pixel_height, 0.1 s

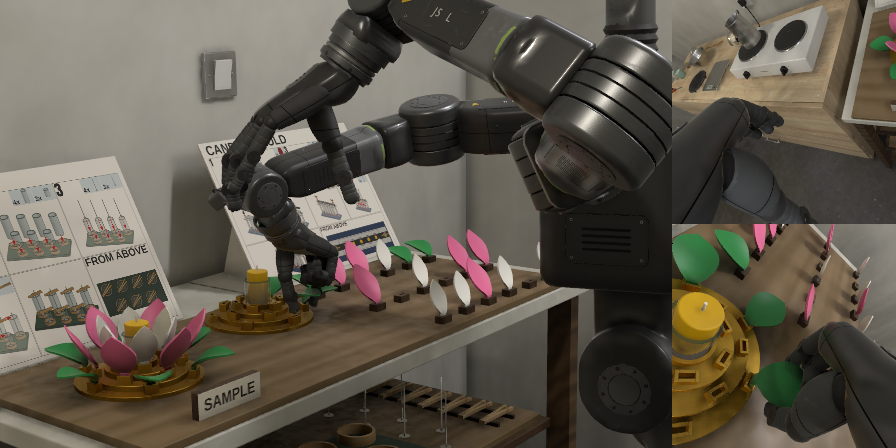R -60 446 1677, 2 100 1, 64 -2 77, 15, tips 15 27 123, 16 68 125, 7 44 65, -10 42 58, -22 41 52. L -48 188 1133, 0 100 0, 100 0 4, 96, tips 15 12 123, 21 -106 124, 4 -106 125, -13 -107 122, -28 -104 102. Base. Camera 504, 0 19 98, 100 3 0

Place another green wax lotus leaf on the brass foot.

R304301058500500500486t500505499i500496500m500500500r500499501l500500500 L293194316500500500500
